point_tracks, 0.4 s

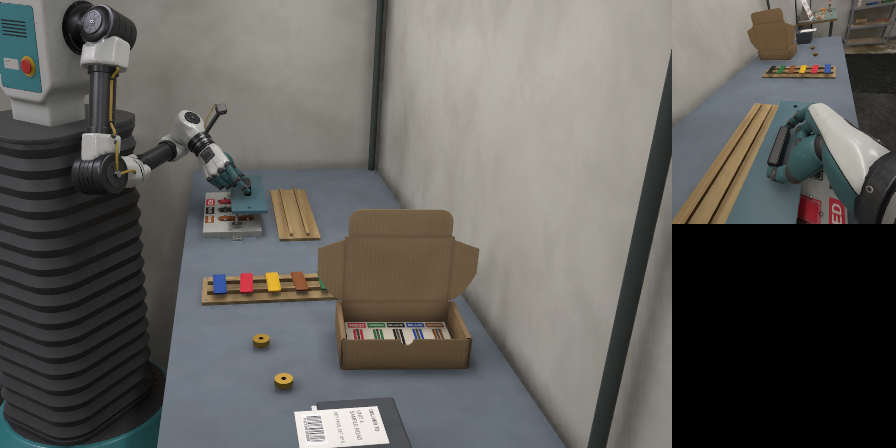R -234 -101 1760, 68 65 35, 14 35 -93, 44, tips 14 6 124, 14 85 125, 7 45 63, -10 43 56, -22 42 51. Base. Camera 652, 3 -93 -37
0: (210.2, 152.1, 1.718)
1: (244.4, 180.3, 1.789)
2: (244.7, 187.7, 1.730)
3: (0.014, 0.006, 0.124)
4: (0.014, 0.085, 0.125)
5: (0.007, 0.045, 0.063)
6: (-0.010, 0.043, 0.056)
7: (-0.022, 0.042, 0.051)
base: (0.000, 0.000, 0.000)

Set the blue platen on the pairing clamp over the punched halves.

0: (207.8, 151.6, 1.717)
1: (242.1, 180.8, 1.781)
2: (242.2, 186.4, 1.736)
3: (0.018, 0.028, 0.123)
4: (0.016, 0.065, 0.123)
